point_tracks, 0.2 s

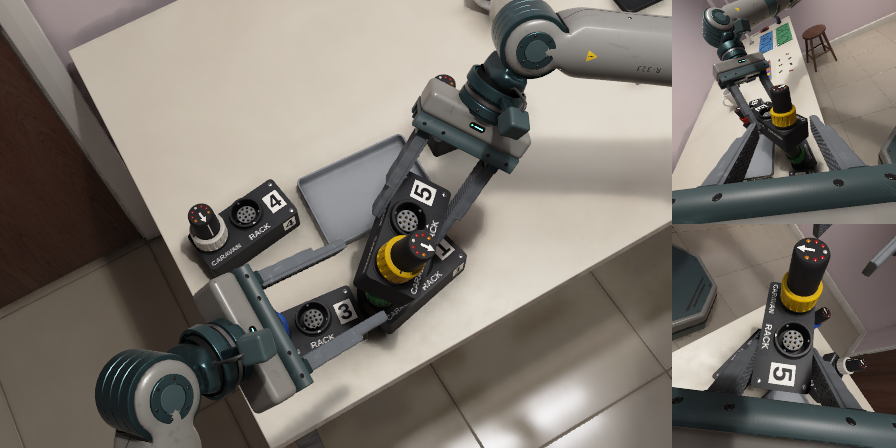R 90 -7 993, -45 74 49, -89 -41 -18, 70. L 17 66 861, 69 -30 66, 49 86 -11, 76. Camera 1095, -6 -42 -91
0: (460.1, 139.6, 0.933)
1: (440.4, 232.5, 1.001)
2: (376.4, 202.1, 0.984)
10: (267.5, 329.1, 0.782)
11: (373.6, 324.6, 0.856)
12: (328.8, 245.8, 0.867)

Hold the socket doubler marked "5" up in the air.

0: (459.8, 138.8, 0.933)
1: (436.4, 230.4, 0.999)
2: (379.6, 203.2, 0.984)
10: (269.4, 328.1, 0.784)
11: (375.2, 323.7, 0.857)
12: (330.4, 245.1, 0.868)
